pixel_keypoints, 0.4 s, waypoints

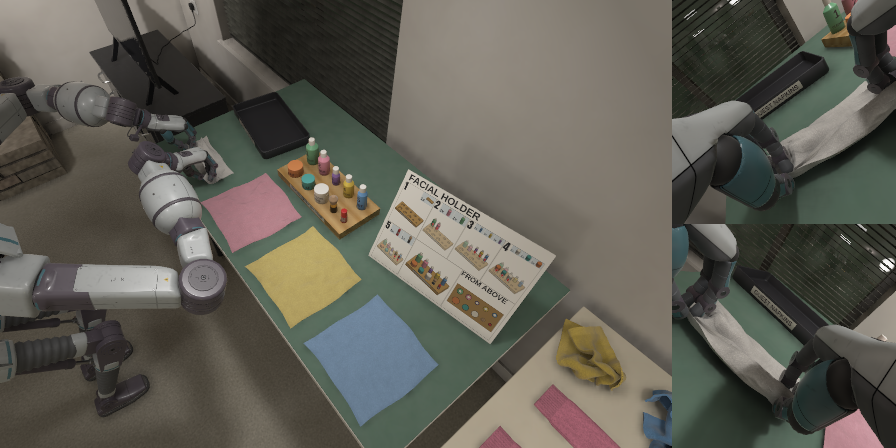R -461 -167 1417, 16 51 84, 67 -68 29, 0, tips 24 55 151, 30 75 153, 6 66 153. L -565 -295 1516, 15 51 85, -87 47 -13, 0, tips 23 -54 151, 30 -74 153, 6 -70 153. Base. Camera 1054, -1 -60 -80

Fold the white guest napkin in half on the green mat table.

R354395499361437492374422503t497473502i500514501m500522501 L334348498340388495356379500t498528502i500485502m500481501 B500500500
